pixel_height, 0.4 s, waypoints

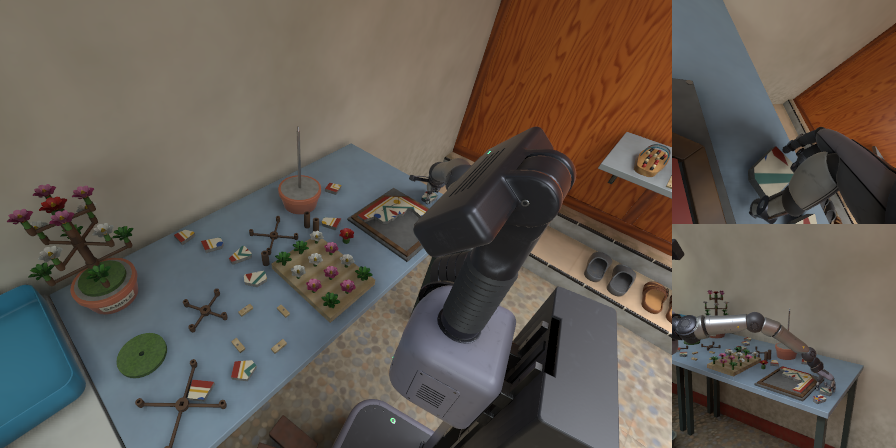R 406 848 1059, 0 100 0, 38 0 92, 45, tips 12 0 104, 13 79 105, 6 36 62, -8 34 55. Base. Camera 867, 3 69 72, 100 -5 0

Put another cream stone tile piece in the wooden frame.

R428195018500500500487t500510500i500490500m500500500r500500500 B500500500
